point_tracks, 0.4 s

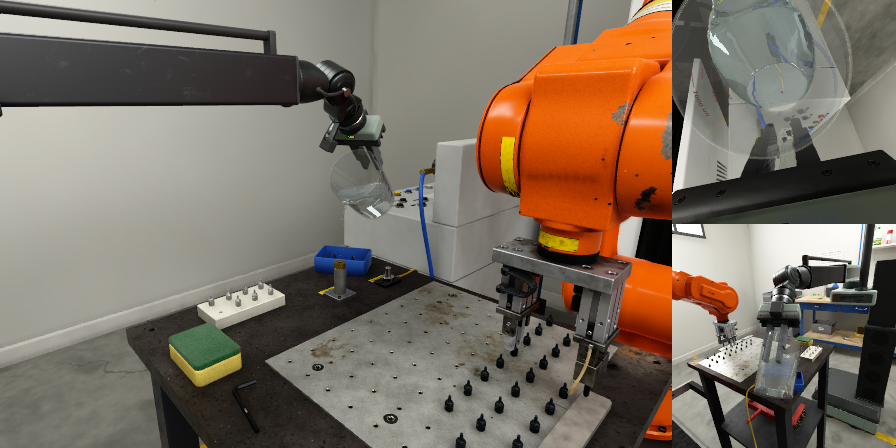R 85 -143 972, 36 45 82, -88 -12 45, 22. Camera 339, -1 -96 -28
0: (354.8, 129.4, 0.874)
1: (379.4, 162.4, 0.963)
2: (363.0, 161.4, 0.982)

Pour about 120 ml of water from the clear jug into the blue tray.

0: (354.3, 128.9, 0.871)
1: (374.8, 161.2, 0.965)
2: (366.9, 160.8, 0.974)
